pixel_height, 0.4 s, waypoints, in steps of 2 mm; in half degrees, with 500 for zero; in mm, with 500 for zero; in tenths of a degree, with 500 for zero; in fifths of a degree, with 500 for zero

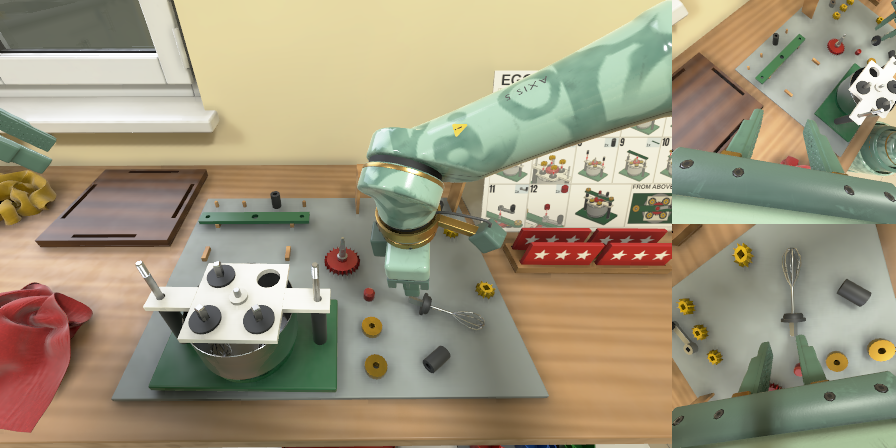R 111 363 288, 22 96 16, -18 20 -96, 30. L -366 191 348, 53 80 30, 48 0 -87, 50. Base. Head 0 42. Camera 1280, 0 67 74, 100 0 0

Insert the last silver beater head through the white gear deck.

R404276459472522487500 L037149545500500500500 B500500500
